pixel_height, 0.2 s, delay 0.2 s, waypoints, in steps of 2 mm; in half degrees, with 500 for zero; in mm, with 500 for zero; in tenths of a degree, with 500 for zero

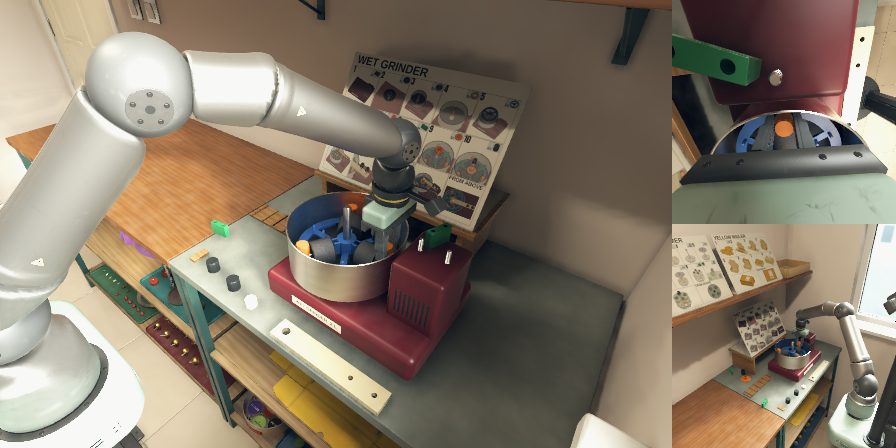R 95 491 565, 0 100 0, -63 0 -78, 26. Base. Camera 1494, 0 60 80, 100 0 0

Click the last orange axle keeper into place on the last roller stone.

R385253497500500500475 B500499500
